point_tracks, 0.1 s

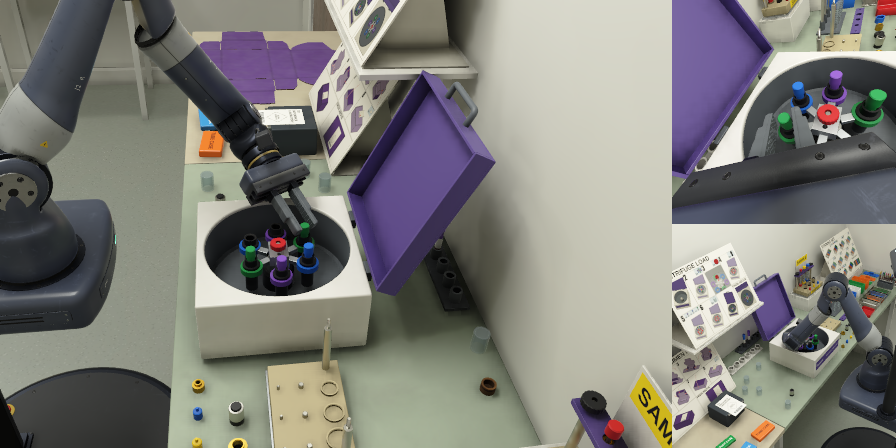R -57 0 1062, 53 82 -21, -76 36 -54, 23. Base. Camera 792, 6 -79 -61
0: (266.6, 166.8, 1.088)
1: (311.8, 218.4, 1.074)
2: (292.1, 227.3, 1.051)
base: (0.000, 0.000, 0.000)

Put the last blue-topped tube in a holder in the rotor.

0: (265.0, 163.4, 1.090)
1: (310.0, 215.0, 1.076)
2: (290.3, 223.7, 1.053)
